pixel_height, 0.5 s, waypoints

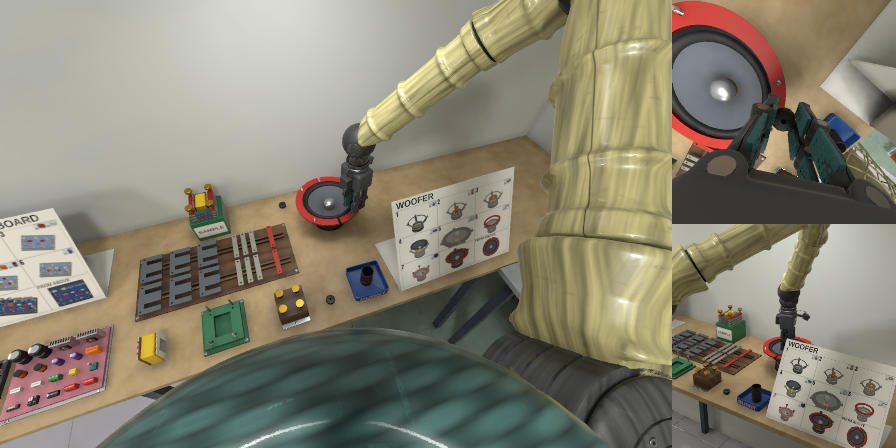R 57 672 610, 0 100 0, 63 0 -78, 24. Base. Head -19 52. Camera 847, 0 79 61, 100 0 0

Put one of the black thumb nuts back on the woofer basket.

R355193182501477499494 B500500500
